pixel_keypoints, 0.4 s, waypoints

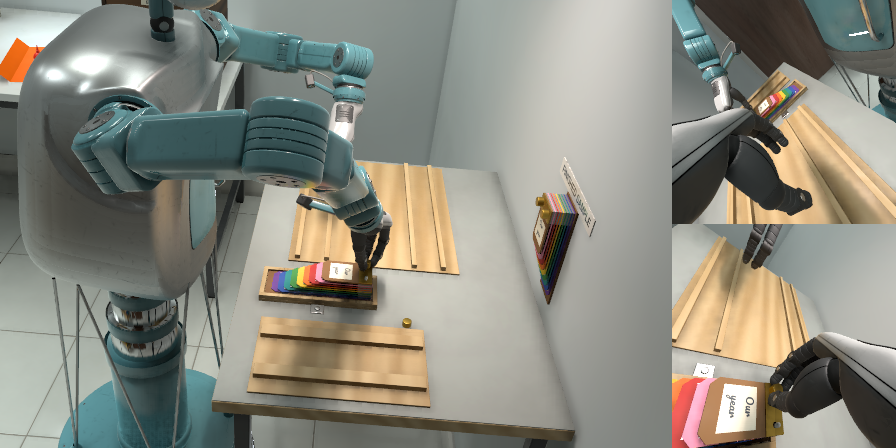R 55 65 1244, -8 83 55, 57 -42 71, 7, tips 14 35 124, 24 56 125, 6 56 125. L -1 -112 1429, -7 82 56, 5 -56 83, 65, tips 15 -7 124, 21 -86 125, 4 -86 125. Base. Camera 808, 7 -82 -56

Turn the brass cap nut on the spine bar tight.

R537468500526554504535550497t504516495i498492497m500494497 L503338500499402502497434498t500500500i500500500m500500500 B500500500
